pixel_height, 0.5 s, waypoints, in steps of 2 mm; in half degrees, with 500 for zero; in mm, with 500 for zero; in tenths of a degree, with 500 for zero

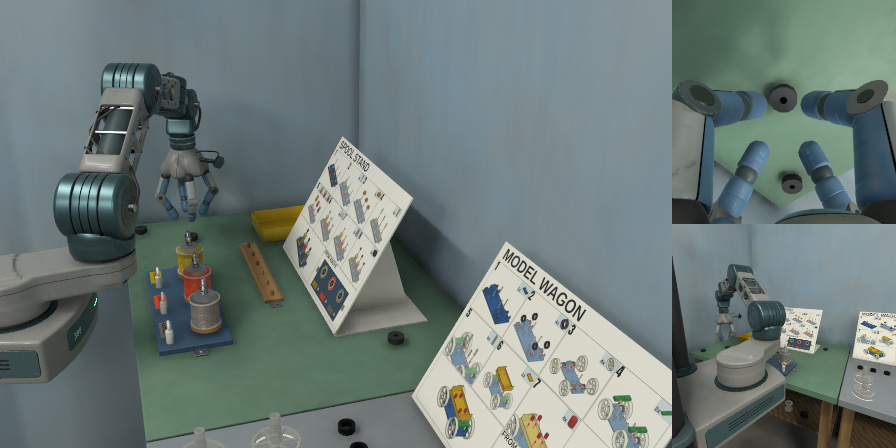R -358 663 1665, 0 100 0, -93 0 -37, 46, tips 0 -32 157, 32 0 158, 0 32 157, -32 0 158. Base. Camera 1544, 0 39 92, 100 0 0

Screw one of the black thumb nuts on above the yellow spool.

R190232410500500500501t500500500i500500500m500500500r500500500
